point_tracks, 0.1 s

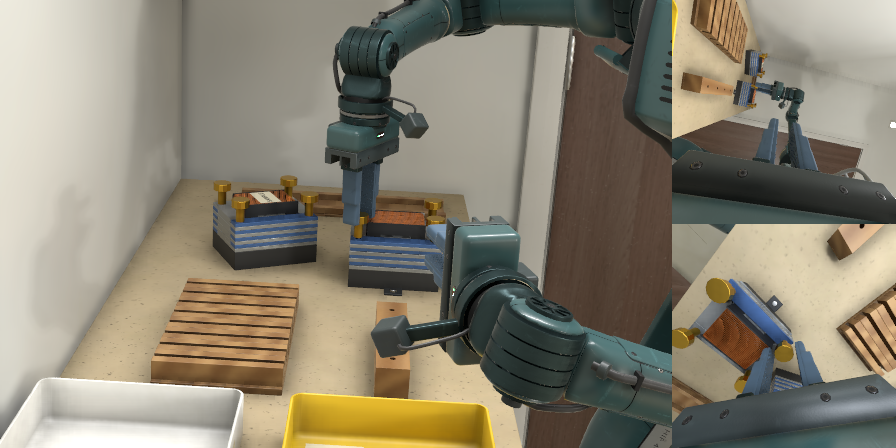R 31 -16 1459, -5 95 32, -52 25 -82, 31. L 92 22 989, -23 -33 92, 4 -94 -33, 17. Base. Camera 553, 5 -95 -32
0: (363.5, 120.8, 1.421)
1: (368.2, 206.0, 1.480)
2: (348.5, 215.3, 1.439)
10: (487.6, 301.1, 0.879)
11: (440.8, 228.3, 0.983)
12: (437.9, 267.4, 0.995)
base: (0.000, 0.000, 0.000)

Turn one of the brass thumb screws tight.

0: (363.3, 121.6, 1.421)
1: (358.4, 205.4, 1.483)
2: (358.5, 217.4, 1.435)
10: (487.6, 301.4, 0.879)
11: (440.8, 228.6, 0.983)
12: (438.0, 267.7, 0.995)
